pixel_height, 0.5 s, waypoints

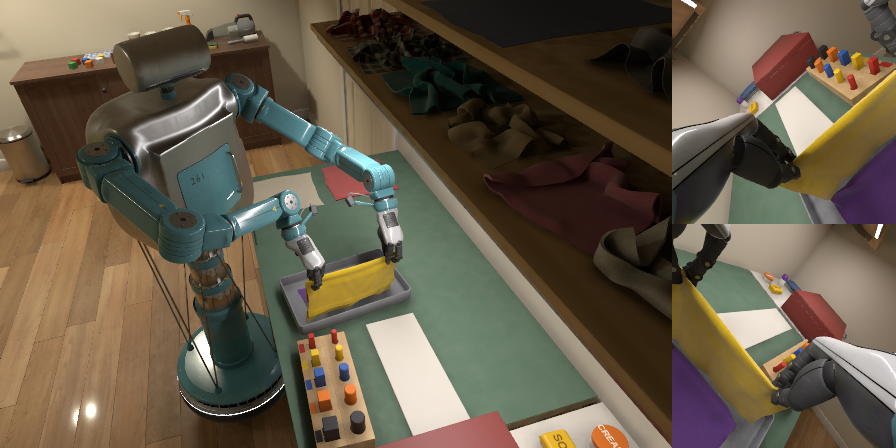R -106 880 913, 0 100 0, 53 0 -85, 0, tips 11 36 125, 21 50 125, 5 52 126. L 95 879 993, 0 100 0, -34 0 94, 0, tips 17 -35 125, 22 -50 126, 4 -48 125. Base. Camera 1033, -4 60 80, 100 6 0

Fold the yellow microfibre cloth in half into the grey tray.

R313281139500499500499t507531487i499481491m500491495 L386258139500499500500t501470487i496520491m501506496 B500500500
